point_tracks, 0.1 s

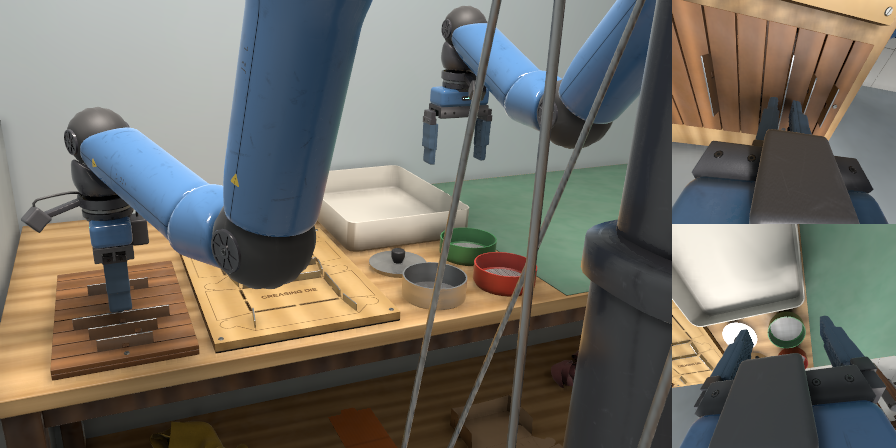R 219 -128 1186, -1 94 35, 95 -10 31, 94. L -297 101 880, 0 94 35, 35 33 -88, 18. Base. Camera 446, 1 -94 -35
0: (459.0, 88.0, 1.144)
1: (426.1, 155.8, 1.168)
2: (480.7, 151.5, 1.203)
10: (107.9, 214.2, 0.838)
11: (119.4, 302.6, 0.863)
12: (117.9, 290.6, 0.897)
base: (0.000, 0.000, 0.000)

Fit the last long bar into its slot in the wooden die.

0: (459.1, 88.0, 1.144)
1: (426.2, 155.8, 1.168)
2: (480.8, 151.5, 1.204)
10: (108.3, 215.3, 0.839)
11: (119.4, 303.6, 0.865)
12: (117.8, 291.6, 0.898)
